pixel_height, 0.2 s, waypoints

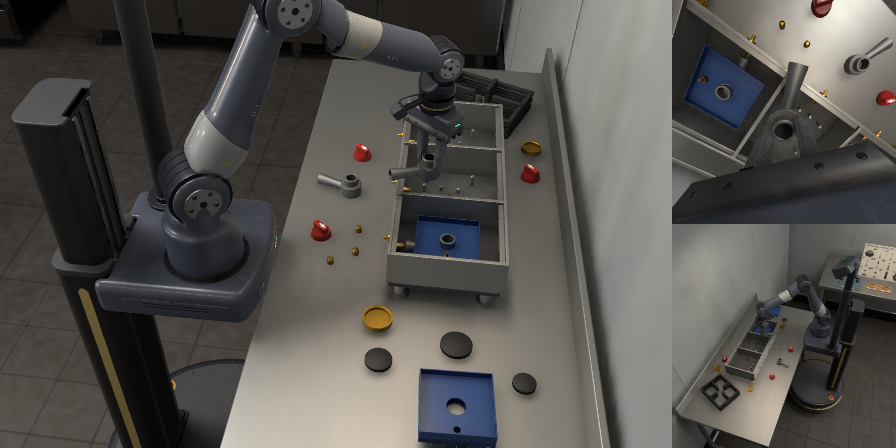R 187 899 1187, 0 100 0, -68 0 73, 31. Base. Camera 1095, 0 67 74, 100 0 0

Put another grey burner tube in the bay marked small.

R445155177500527500469 B500500500
